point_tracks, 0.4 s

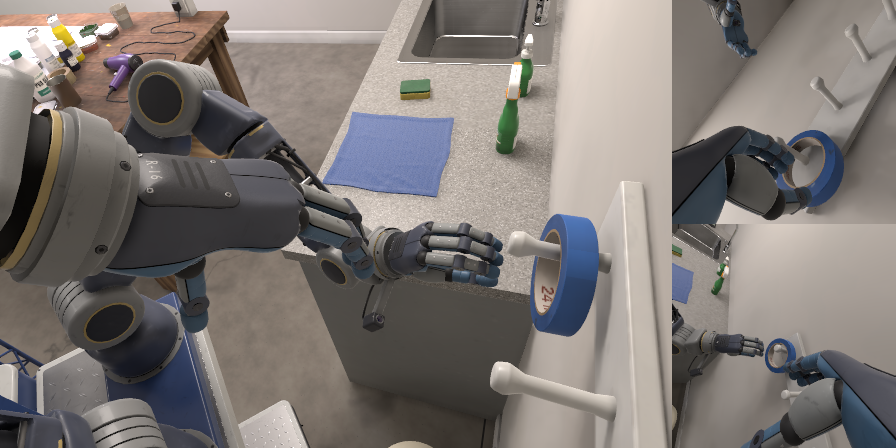R -39 33 274, 17 63 76, 88 -44 16, 81, tips 13 -10 103, 18 89 104, 3 90 105, -11 90 102. L 160 52 473, 91 21 -35, 25 41 88, 28, tips 13 -19 104, 18 -60 105, 4 -59 105, -11 -60 102. Camera 894, -18 -63 -76
0: (186.7, 118.1, 0.183)
1: (193.1, 315.5, 0.266)
2: (342.9, 239.8, 0.282)
3: (0.013, -0.010, 0.103)
4: (0.018, 0.089, 0.104)
5: (0.003, 0.090, 0.105)
6: (-0.011, 0.090, 0.102)
10: (378.8, 245.9, 0.516)
11: (485.3, 278.9, 0.494)
12: (487.6, 264.4, 0.452)
13: (0.013, -0.019, 0.104)
14: (0.018, -0.060, 0.105)
15: (0.004, -0.059, 0.105)
16: (-0.011, -0.060, 0.102)

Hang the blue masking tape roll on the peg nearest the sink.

0: (186.5, 117.9, 0.183)
1: (193.2, 315.3, 0.266)
2: (342.9, 239.5, 0.282)
10: (349.9, 223.0, 0.571)
11: (444.7, 251.8, 0.549)
12: (443.3, 236.7, 0.507)
13: (0.012, -0.018, 0.104)
15: (0.003, -0.059, 0.105)
